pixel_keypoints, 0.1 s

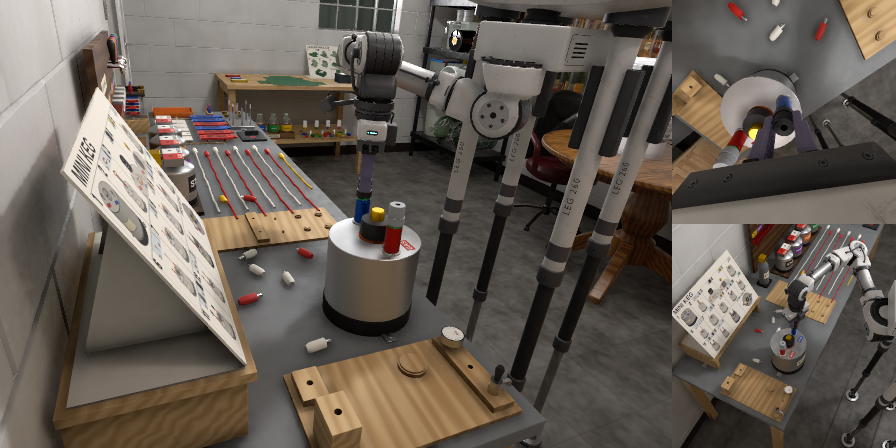R 54 -77 806, -8 90 43, 5 -42 90, 25. Base. Camera 518, 7 -90 -43

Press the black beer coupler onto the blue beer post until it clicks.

R534347504528447510528438499 B500500500
